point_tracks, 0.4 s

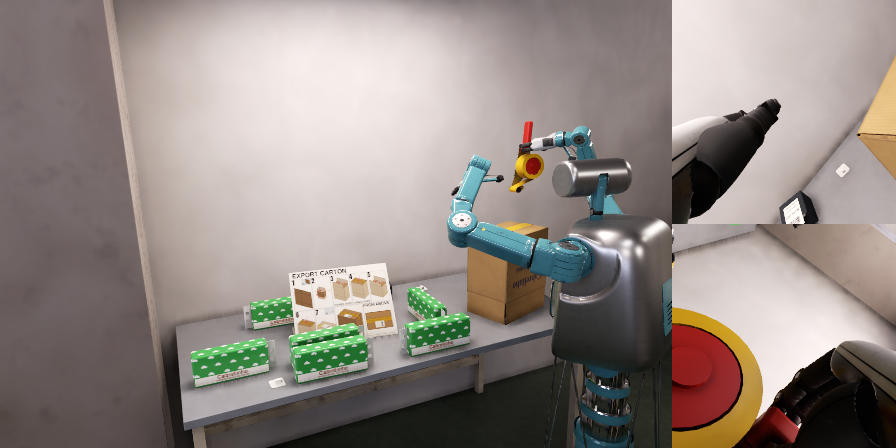R 824 -329 1960, -24 -4 97, -97 10 -23, 17, tips 15 30 125, 22 62 126, 6 61 125. L 502 -65 1751, 2 91 40, 14 40 -91, 30, tips 56 -104 74, 27 -144 96, 4 -153 102. Base. Camera 1607, -5 -98 -21
0: (544.3, 143.5, 1.844)
1: (528.9, 146.8, 1.964)
2: (521.5, 147.3, 1.956)
3: (0.015, 0.030, 0.125)
4: (0.022, 0.062, 0.126)
5: (0.006, 0.061, 0.125)
10: (467.6, 176.6, 1.702)
11: (467.3, 208.6, 1.728)
12: (462.1, 203.9, 1.773)
13: (0.056, -0.104, 0.074)
14: (0.027, -0.144, 0.096)
15: (0.004, -0.153, 0.102)
base: (0.000, 0.000, 0.000)

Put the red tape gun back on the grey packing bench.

0: (544.2, 143.2, 1.842)
1: (527.4, 146.7, 1.961)
2: (523.0, 147.0, 1.956)
3: (0.017, 0.054, 0.117)
4: (0.020, 0.045, 0.119)
5: (0.006, 0.054, 0.123)
10: (467.6, 176.5, 1.701)
11: (467.2, 208.5, 1.727)
12: (462.1, 203.9, 1.772)
14: (0.027, -0.143, 0.097)
15: (0.005, -0.153, 0.102)
base: (0.040, 0.079, -0.012)
